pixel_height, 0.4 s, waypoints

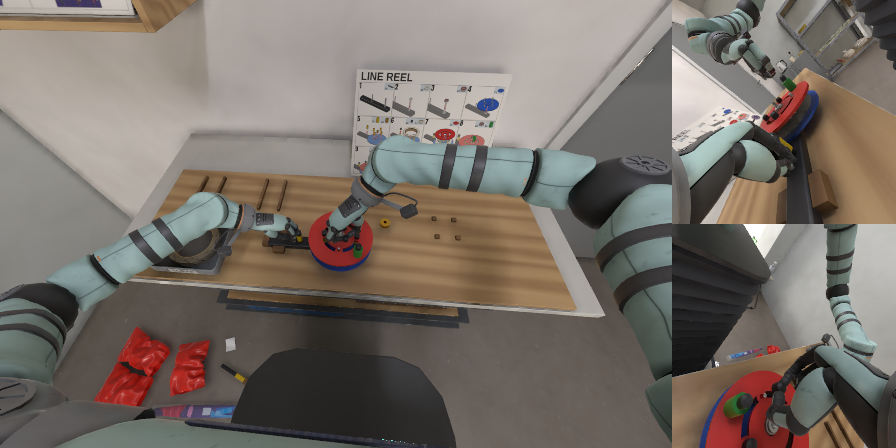R 12 467 280, 1 100 -1, -92 1 -38, 4, tips 15 26 90, 15 47 91, 5 37 53. L -125 549 331, 29 95 6, -94 30 -17, 0, tips 12 -43 102, 19 -46 105, 4 -40 103. Base. Camera 588, -1 83 56, 100 1 0

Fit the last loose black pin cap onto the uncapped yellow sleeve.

R336243092501500501496t501506498i501495497m500500501 L289241023499500502501t501497498i499508497m500503500 B500501500
